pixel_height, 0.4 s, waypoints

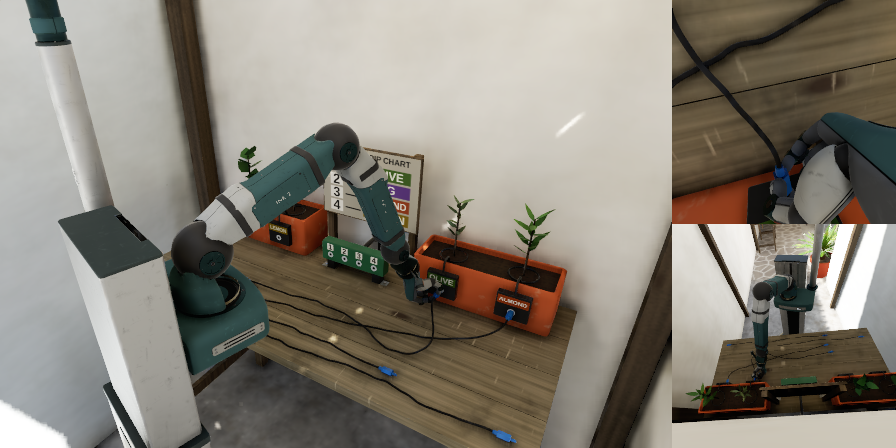R 282 791 1069, 90 40 18, -43 86 26, 4, tips 18 32 108, 19 57 109, 7 45 63. Base. Camera 847, -1 46 89, 100 1 0

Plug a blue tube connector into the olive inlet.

R439292057500500499496t500518488i505477481m500500499 B501500500
